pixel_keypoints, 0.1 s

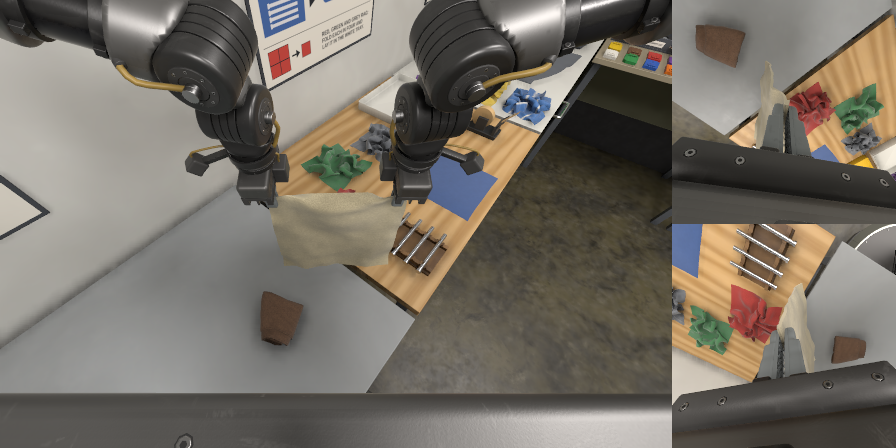R 116 -50 536, 0 43 90, -1 90 -43, 4. L -122 -47 538, 0 43 90, -1 -90 43, 4. Base. Head 0 54. Camera 1559, 0 -58 -81

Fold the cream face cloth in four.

R574399501558453498559466503 L417401501434455498434468503 B499500532 E500500
